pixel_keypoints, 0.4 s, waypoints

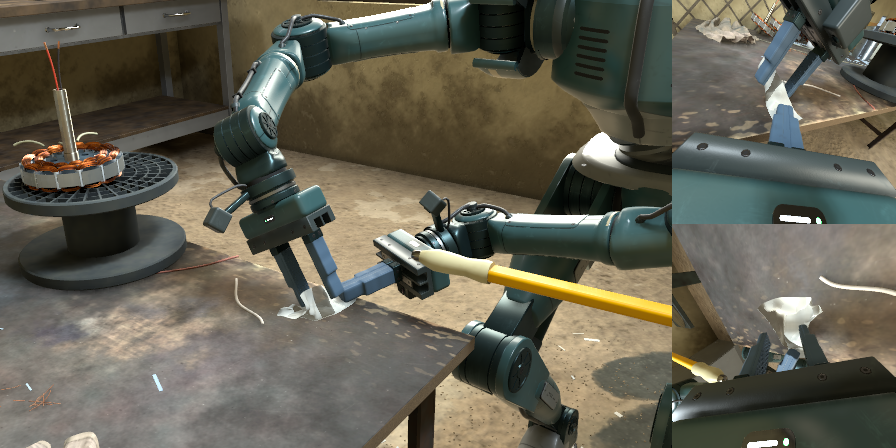R -21 83 848, 42 90 8, -71 27 65, 41. L 16 86 889, -87 36 -34, -45 -32 83, 0. Camera 432, -2 -92 -38

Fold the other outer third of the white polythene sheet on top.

R470474470500617515456601507 L588547500508594503516605499
